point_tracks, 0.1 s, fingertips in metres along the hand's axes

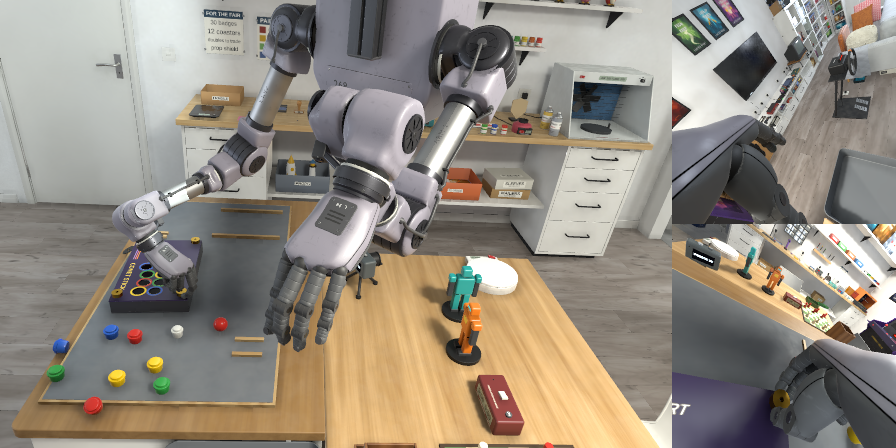R -394 168 1236, -7 87 49, 95 21 -23, 16, tips 14 32 124, 22 64 125, 5 62 124, -12 41 59, -27 38 54. L -29 93 573, -7 87 49, 58 -36 73, 96, tips 15 12 123, 26 -105 124, 5 -106 125, -16 -106 122, -40 -102 103. Base. Camera 1723, 7 -87 -48
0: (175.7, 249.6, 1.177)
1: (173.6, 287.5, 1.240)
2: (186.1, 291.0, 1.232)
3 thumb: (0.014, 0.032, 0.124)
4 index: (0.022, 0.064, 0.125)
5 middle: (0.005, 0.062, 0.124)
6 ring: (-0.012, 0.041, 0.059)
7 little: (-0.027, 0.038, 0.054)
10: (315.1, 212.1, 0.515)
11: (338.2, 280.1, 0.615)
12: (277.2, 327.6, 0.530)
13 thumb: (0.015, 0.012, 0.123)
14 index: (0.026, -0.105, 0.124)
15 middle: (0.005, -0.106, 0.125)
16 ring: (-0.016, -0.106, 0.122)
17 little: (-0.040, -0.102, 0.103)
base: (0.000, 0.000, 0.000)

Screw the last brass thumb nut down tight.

0: (176.5, 249.2, 1.179)
1: (178.5, 287.1, 1.243)
2: (182.9, 291.0, 1.231)
3 thumb: (0.018, 0.048, 0.119)
4 index: (0.021, 0.055, 0.122)
5 middle: (0.005, 0.055, 0.122)
6 ring: (-0.012, 0.042, 0.057)
7 little: (-0.027, 0.039, 0.052)
10: (315.4, 212.2, 0.515)
11: (338.5, 280.1, 0.615)
12: (277.6, 327.7, 0.531)
